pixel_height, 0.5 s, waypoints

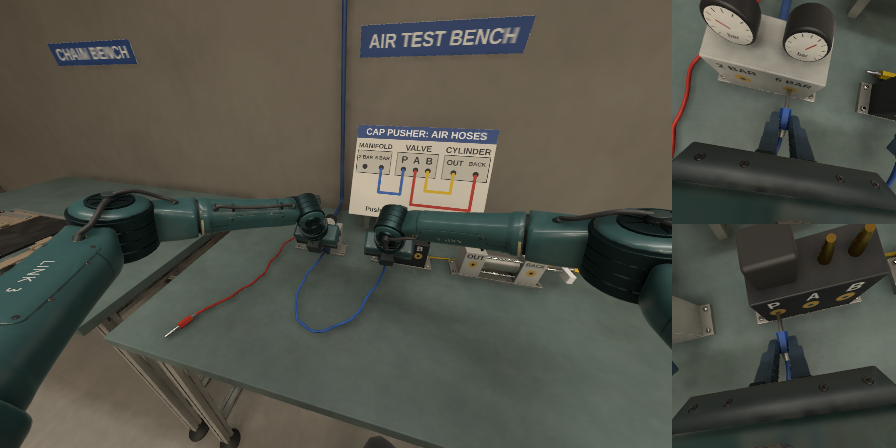R 139 413 482, 13 87 48, 97 -1 -25, 14. L -36 412 529, 12 87 48, 97 0 -25, 14. Base. Camera 471, 0 52 85, 100 0 0

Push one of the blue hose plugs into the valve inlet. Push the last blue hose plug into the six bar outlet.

R385257058500500500486 L323247059500500500486 B500500500
